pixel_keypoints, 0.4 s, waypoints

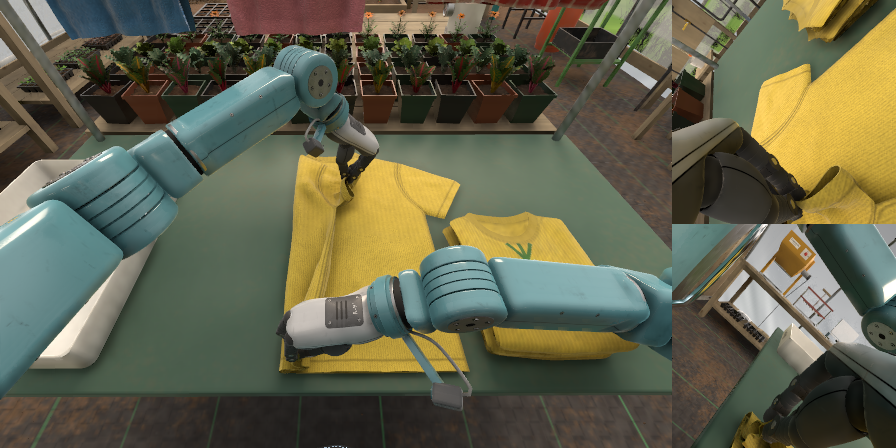R -50 167 377, -39 60 70, -92 -25 -30, 0, tips 15 41 125, 21 52 126, 3 46 125. L 25 -97 575, -18 54 82, -95 12 -29, 0, tips 12 -42 124, 22 -49 125, 3 -46 124. Base. Head 0 50. Camera 436, 0 -64 -77

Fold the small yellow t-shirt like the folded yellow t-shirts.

R464631474449685484434683486t504535482i497477488m503491494 L493319447485405455494403453t507467483i496522488m503510494 B499500500 E500500
